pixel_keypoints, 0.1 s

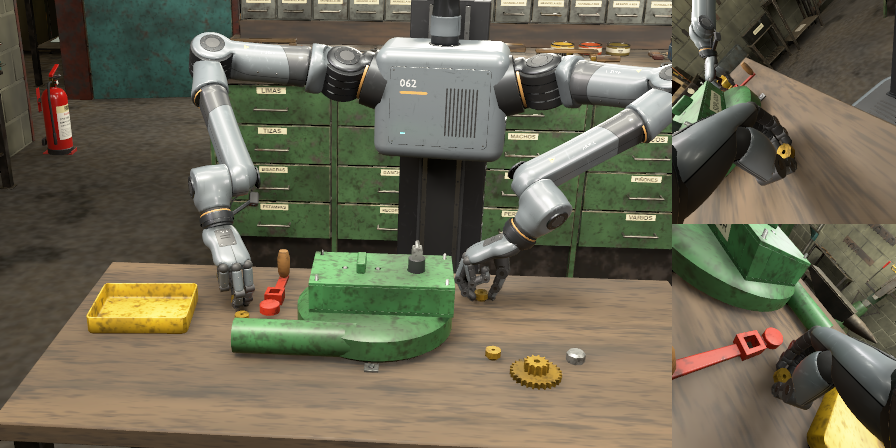R -187 137 1631, 0 92 38, 40 35 -85, 18, tips 17 30 123, 25 65 124, 6 64 125, -14 43 56. L 283 131 1646, 0 93 38, 96 11 -26, 19, tips 18 -30 123, 25 -65 124, 6 -65 124, -14 -43 56. Base. Camera 763, 0 -93 -38

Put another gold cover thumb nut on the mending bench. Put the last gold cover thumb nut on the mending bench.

R399520500399598501405612498t499500500i500502500m500502500r500500500 L650513500656601499634597500t500501500i500498500m500498500r500500500 B500500500
